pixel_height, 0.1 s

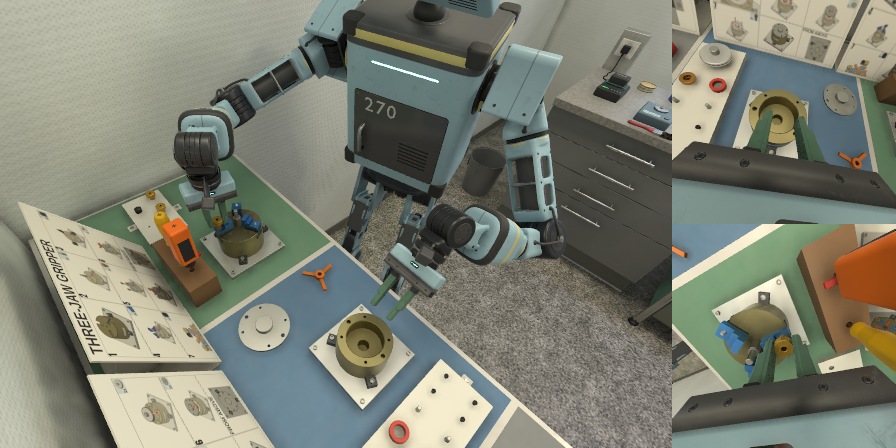R -258 636 587, 0 100 -1, -85 0 -52, 24. L 131 620 351, -57 64 -51, -67 0 74, 32. Base. Camera 771, 4 73 68, 100 -5 0

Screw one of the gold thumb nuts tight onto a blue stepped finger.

R216219136500476500510 L383306151 B500500500
